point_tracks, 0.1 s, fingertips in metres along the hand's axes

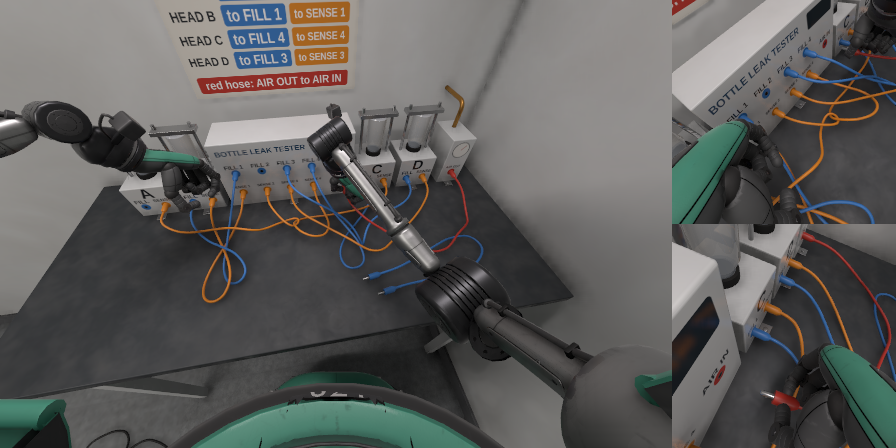R 20 -83 618, -34 36 87, 94 11 32, 1, tips 18 35 105, 19 57 107, 6 45 62, -11 44 56, -22 42 51. L -269 -42 480, 24 80 56, -34 61 -72, 14, tips 17 -27 106, 17 -67 107, 7 -44 74, -10 -40 66, -21 -39 60. Base. Head 0 47. Camera 1350, 0 -63 -78
0: (362.4, 166.7, 0.514)
1: (338.7, 191.5, 0.615)
2: (346.0, 192.8, 0.621)
3 thumb: (0.018, 0.035, 0.105)
4 index: (0.019, 0.057, 0.107)
5 middle: (0.006, 0.045, 0.062)
6 ring: (-0.011, 0.044, 0.056)
7 little: (-0.022, 0.042, 0.051)
10: (168.7, 146.3, 0.413)
11: (199.5, 207.4, 0.468)
12: (211.5, 198.6, 0.492)
13 thumb: (0.017, -0.027, 0.106)
14 index: (0.017, -0.067, 0.107)
15 middle: (0.007, -0.044, 0.074)
16 ring: (-0.010, -0.040, 0.066)
17 little: (-0.021, -0.039, 0.060)
base: (0.000, 0.000, 0.000)
head: (0.001, 0.821)

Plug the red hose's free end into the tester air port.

0: (362.4, 166.2, 0.518)
1: (338.8, 190.8, 0.618)
2: (345.7, 192.0, 0.625)
3 thumb: (0.021, 0.056, 0.092)
4 index: (0.023, 0.036, 0.093)
6 ring: (-0.011, 0.043, 0.055)
10: (168.7, 146.5, 0.413)
11: (199.4, 207.6, 0.467)
12: (211.6, 198.7, 0.492)
15 middle: (0.007, -0.044, 0.075)
16 ring: (-0.010, -0.041, 0.066)
17 little: (-0.022, -0.039, 0.059)
